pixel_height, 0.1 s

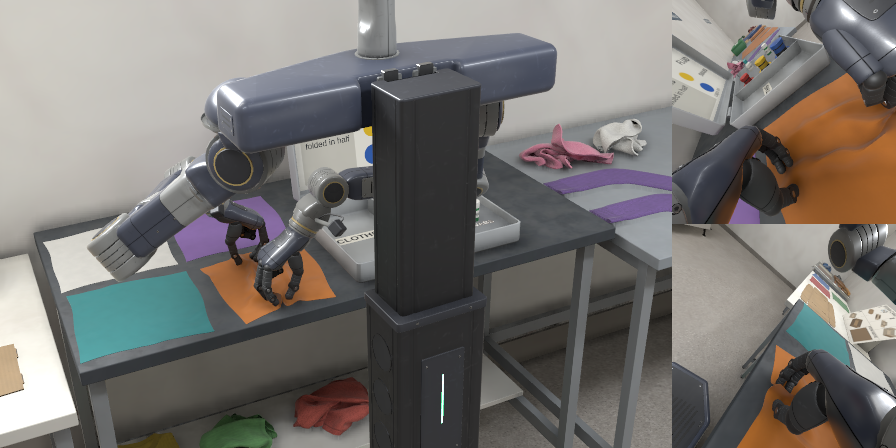R -139 910 1495, -1 100 -1, -91 -2 -42, 15, tips 15 33 122, 24 64 124, 6 62 124, -10 43 56, -22 42 50. L -217 910 1661, 0 100 0, -90 0 -43, 20, tips 15 -22 124, 23 -58 124, 6 -56 123, -10 -42 56, -22 -42 51. Base. Camera 924, -2 45 89, 100 3 0

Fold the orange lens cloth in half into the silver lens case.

R281296012500500500485t500504500i499497500m500498500r499500500l501499501 L250257011500500499484t500491499i500500501m500501500r500500500l501501501 B500500500
